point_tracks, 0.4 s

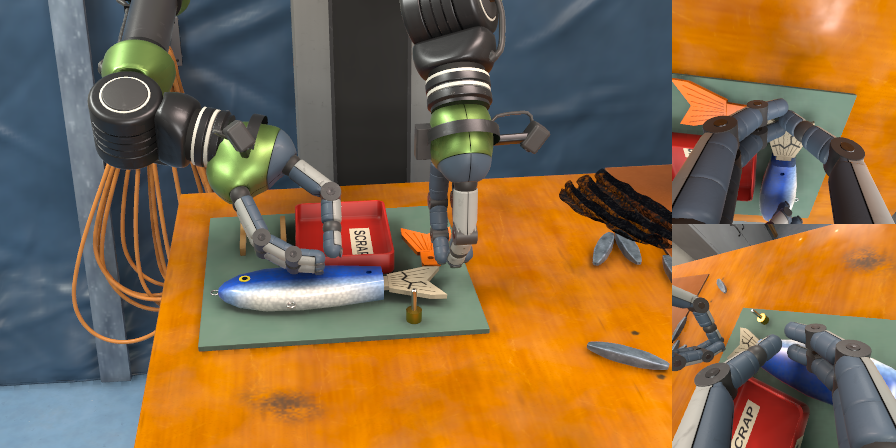R -15 25 933, 61 75 -26, -80 57 -21, 3, tips 0 -11 145, 12 9 147, -12 10 147. L 117 26 961, 1 89 46, 10 45 -89, 0, tips 0 4 145, 12 -5 146, -12 -5 146. Camera 516, -3 -89 -46
0: (245.6, 156.6, 0.964)
1: (328.7, 242.2, 0.935)
2: (309.4, 256.1, 0.930)
3: (0.000, -0.011, 0.145)
4: (0.012, 0.009, 0.147)
5: (-0.012, 0.010, 0.147)
10: (459.3, 135.6, 0.906)
11: (456.0, 254.4, 0.952)
12: (451.9, 244.6, 0.969)
13: (0.000, 0.004, 0.145)
14: (0.012, -0.005, 0.146)
15: (-0.012, -0.005, 0.146)

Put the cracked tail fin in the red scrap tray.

0: (244.1, 161.4, 0.974)
1: (326.8, 245.9, 0.946)
2: (307.9, 259.7, 0.941)
3: (0.000, -0.010, 0.145)
5: (-0.012, 0.011, 0.147)
10: (449.1, 133.1, 0.900)
11: (451.4, 264.2, 0.926)
12: (437.7, 232.3, 0.984)
13: (0.000, 0.034, 0.145)
14: (0.012, -0.033, 0.147)
15: (-0.012, -0.033, 0.146)
